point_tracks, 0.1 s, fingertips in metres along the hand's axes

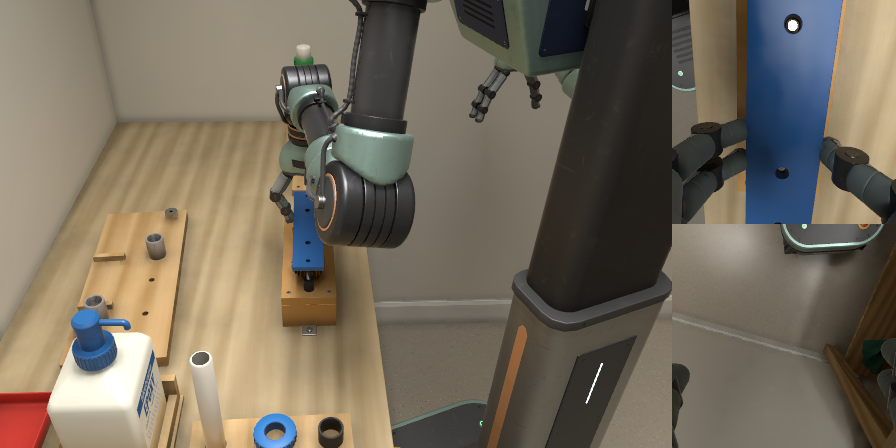R 361 -246 1296, -1 81 59, -93 22 -31, 126, tips 0 -75 146, 12 74 147, -12 74 147. L -50 -16 1076, -1 82 57, -100 2 -6, 44, tips 0 30 145, 12 -30 146, -12 -30 146. Base. Camera 751, 1 -81 -59
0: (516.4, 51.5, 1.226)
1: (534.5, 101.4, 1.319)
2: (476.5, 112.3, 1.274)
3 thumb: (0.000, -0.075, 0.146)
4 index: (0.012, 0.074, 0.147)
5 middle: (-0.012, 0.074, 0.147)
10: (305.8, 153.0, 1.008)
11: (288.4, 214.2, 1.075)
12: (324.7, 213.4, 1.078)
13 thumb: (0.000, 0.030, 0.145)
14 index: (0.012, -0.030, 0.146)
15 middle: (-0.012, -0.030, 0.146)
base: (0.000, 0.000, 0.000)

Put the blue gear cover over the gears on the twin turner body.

0: (516.4, 51.5, 1.226)
1: (534.5, 101.4, 1.319)
2: (476.4, 112.3, 1.274)
10: (305.7, 154.4, 1.010)
11: (292.7, 215.4, 1.077)
12: (320.4, 214.8, 1.079)
13 thumb: (0.000, 0.000, 0.134)
14 index: (0.012, -0.005, 0.138)
15 middle: (-0.012, -0.006, 0.139)
